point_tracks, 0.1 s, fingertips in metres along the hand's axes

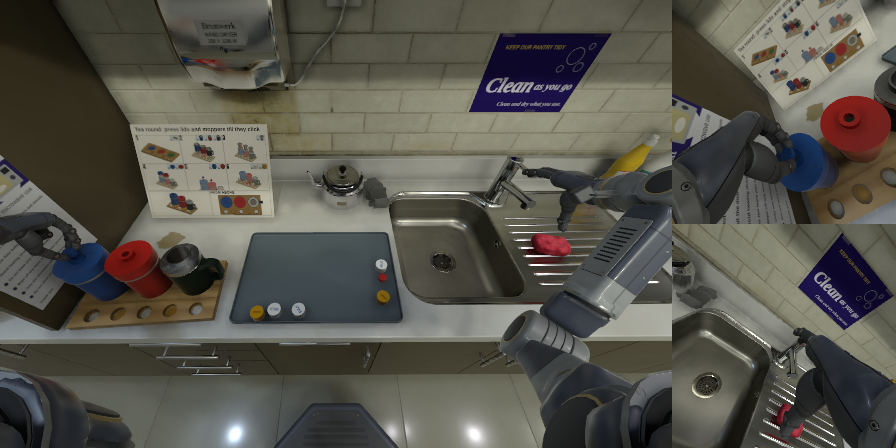R 484 -41 603, 0 49 87, -1 -87 49, 96, tips -12 -11 117, 26 138 102, 4 140 113, -16 134 108, -36 121 88. L -604 59 568, 1 66 76, 0 76 -66, 15, tips 15 -31 125, 24 -61 125, 6 -62 125, -10 -43 56, -22 -42 51. Base. Head 0 49. Camera 650, 0 -66 -75
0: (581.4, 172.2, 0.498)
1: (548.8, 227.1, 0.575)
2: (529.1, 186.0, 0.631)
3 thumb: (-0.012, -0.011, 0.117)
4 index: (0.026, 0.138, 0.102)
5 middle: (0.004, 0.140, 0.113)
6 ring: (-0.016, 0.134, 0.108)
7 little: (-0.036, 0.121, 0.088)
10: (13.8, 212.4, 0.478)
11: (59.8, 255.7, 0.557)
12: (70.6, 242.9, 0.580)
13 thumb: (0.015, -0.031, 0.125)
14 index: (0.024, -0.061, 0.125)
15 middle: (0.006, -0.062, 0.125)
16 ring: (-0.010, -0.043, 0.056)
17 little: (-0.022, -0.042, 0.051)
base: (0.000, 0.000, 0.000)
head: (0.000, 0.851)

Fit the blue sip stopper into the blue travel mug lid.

0: (581.5, 172.2, 0.498)
1: (548.8, 227.1, 0.575)
2: (529.1, 186.0, 0.631)
4 index: (0.025, 0.139, 0.102)
5 middle: (0.004, 0.139, 0.114)
6 ring: (-0.015, 0.133, 0.108)
10: (17.6, 214.8, 0.483)
11: (64.8, 254.7, 0.567)
12: (71.0, 247.2, 0.580)
13 thumb: (0.016, -0.041, 0.122)
14 index: (0.023, -0.057, 0.124)
15 middle: (0.006, -0.056, 0.122)
16 ring: (-0.010, -0.042, 0.056)
17 little: (-0.021, -0.041, 0.051)
